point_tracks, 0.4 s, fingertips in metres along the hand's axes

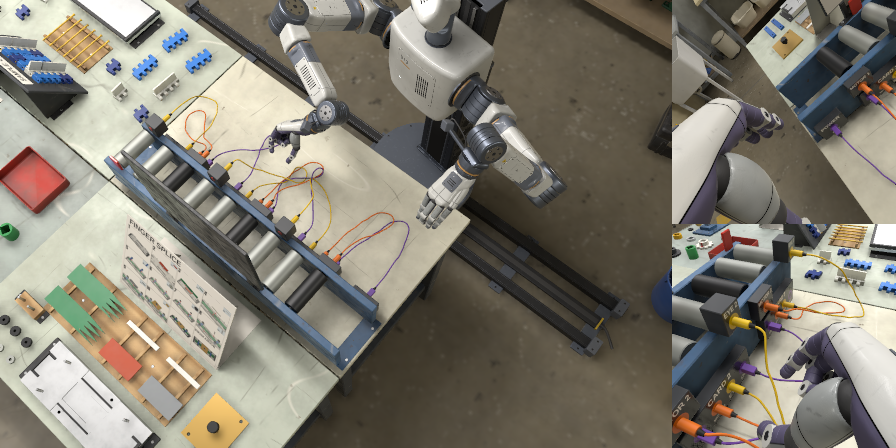R -163 -206 1888, -32 76 56, -82 -52 24, 29, tips 15 16 124, 15 77 125, 6 43 74, -10 40 66, -22 39 59. L 254 -53 1594, 3 38 93, 76 -62 22, 96, tips 15 12 123, 21 -106 124, 4 -106 125, -13 -107 122, -28 -104 102. Base. Camera 1880, -3 -38 -93
0: (291.2, 118.3, 1.821)
1: (286.1, 157.3, 1.882)
2: (273.0, 149.0, 1.894)
3 thumb: (0.015, 0.016, 0.124)
4 index: (0.015, 0.077, 0.125)
5 middle: (0.006, 0.043, 0.074)
6 ring: (-0.010, 0.040, 0.066)
7 little: (-0.022, 0.039, 0.059)
10: (443.2, 180.6, 1.483)
11: (454.0, 187.7, 1.607)
12: (420.4, 216.1, 1.581)
13 thumb: (0.015, 0.012, 0.123)
14 index: (0.021, -0.106, 0.124)
15 middle: (0.004, -0.106, 0.125)
16 ring: (-0.013, -0.107, 0.122)
17 little: (-0.028, -0.104, 0.102)
base: (0.000, 0.000, 0.000)

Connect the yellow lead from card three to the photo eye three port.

0: (299.3, 124.2, 1.812)
1: (294.6, 163.2, 1.873)
2: (281.2, 155.1, 1.885)
3 thumb: (0.015, 0.017, 0.124)
4 index: (0.015, 0.077, 0.126)
6 ring: (-0.010, 0.040, 0.065)
7 little: (-0.021, 0.039, 0.059)
10: (443.2, 180.5, 1.483)
11: (453.9, 187.6, 1.607)
12: (420.3, 216.0, 1.581)
